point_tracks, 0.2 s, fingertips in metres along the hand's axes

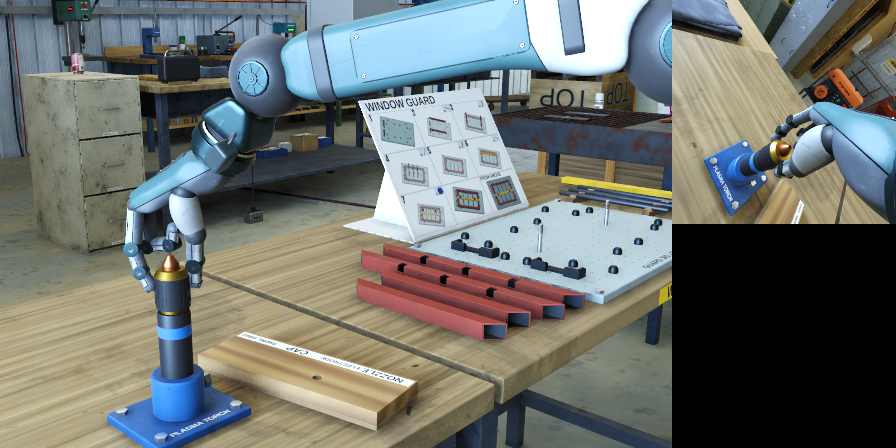R -173 54 804, 0 97 26, -93 -9 35, 12, tips 1 27 125, 29 62 125, 6 45 70. Camera 420, 0 -97 -25
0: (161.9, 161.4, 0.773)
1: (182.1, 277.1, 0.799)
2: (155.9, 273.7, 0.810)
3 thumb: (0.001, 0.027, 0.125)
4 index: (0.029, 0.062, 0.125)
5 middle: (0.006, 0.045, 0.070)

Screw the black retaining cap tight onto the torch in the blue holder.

0: (162.1, 161.8, 0.774)
1: (177.5, 276.8, 0.801)
2: (161.0, 274.6, 0.808)
3 thumb: (0.014, 0.036, 0.123)
4 index: (0.022, 0.052, 0.121)
5 middle: (0.006, 0.045, 0.069)
